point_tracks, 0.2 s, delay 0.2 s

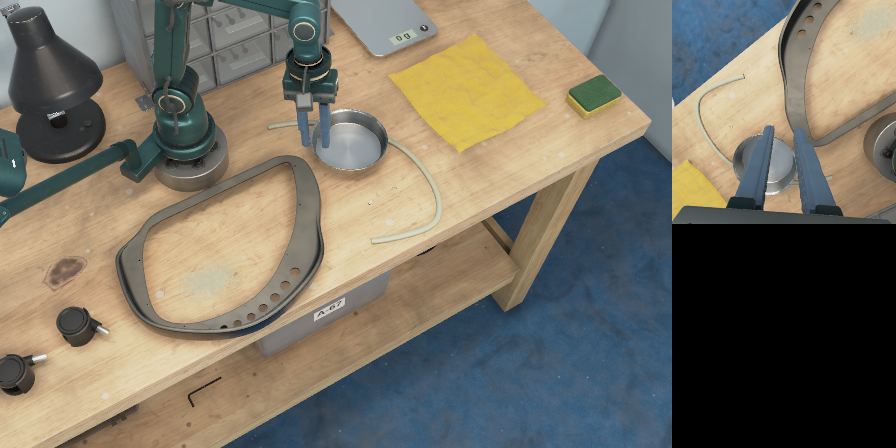R -34 -142 1282, 4 64 77, -99 -9 14, 22. Camera 1194, 4 -53 -84
0: (309.7, 82.4, 1.190)
1: (327.1, 139.2, 1.279)
2: (302.4, 137.2, 1.285)

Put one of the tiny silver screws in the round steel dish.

0: (326.6, 109.8, 1.205)
1: (335.4, 161.3, 1.302)
2: (323.0, 143.8, 1.320)
